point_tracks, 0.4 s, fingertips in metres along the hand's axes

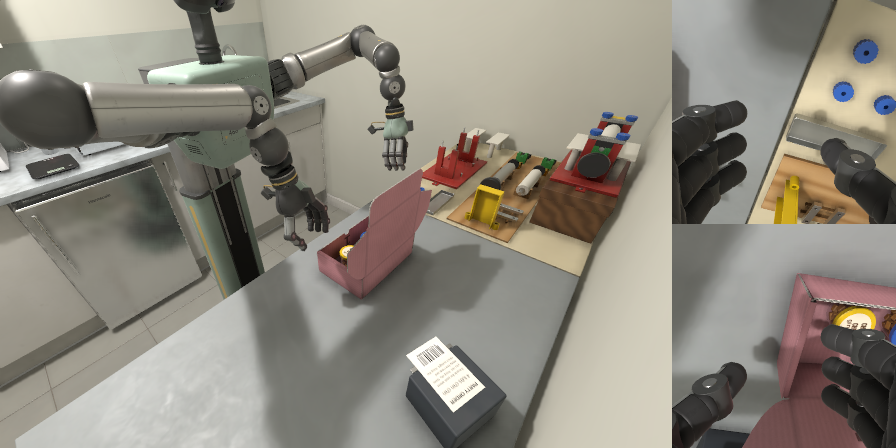R -63 27 727, 30 78 54, 47 -62 63, 50, tips 0 -35 145, 23 33 147, 0 33 147, -23 33 147. L 214 -208 1006, 19 88 43, 51 -46 72, 49, tips 0 34 145, 23 -33 146, 0 -33 147, -23 -33 146. Base. Camera 613, -4 -80 -59
0: (290.0, 192.5, 0.662)
1: (301.2, 243.5, 0.705)
2: (316.2, 225.0, 0.749)
3 thumb: (0.000, -0.035, 0.145)
4 index: (0.023, 0.033, 0.147)
5 middle: (0.000, 0.033, 0.147)
6 ring: (-0.023, 0.033, 0.147)
10: (395.2, 124.6, 0.954)
11: (402.4, 158.0, 1.031)
12: (394.9, 164.5, 0.981)
13 thumb: (0.000, 0.034, 0.145)
14 index: (0.023, -0.033, 0.146)
15 middle: (0.000, -0.033, 0.147)
16 ring: (-0.023, -0.033, 0.146)
base: (0.000, 0.000, 0.000)

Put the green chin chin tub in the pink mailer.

0: (289.8, 192.1, 0.662)
1: (301.0, 243.2, 0.705)
2: (316.1, 224.6, 0.749)
3 thumb: (0.000, -0.034, 0.145)
6 ring: (-0.023, 0.032, 0.146)
10: (395.1, 124.4, 0.954)
11: (402.3, 157.8, 1.031)
12: (394.8, 164.3, 0.981)
14 index: (0.023, -0.032, 0.146)
base: (0.038, -0.039, 0.158)
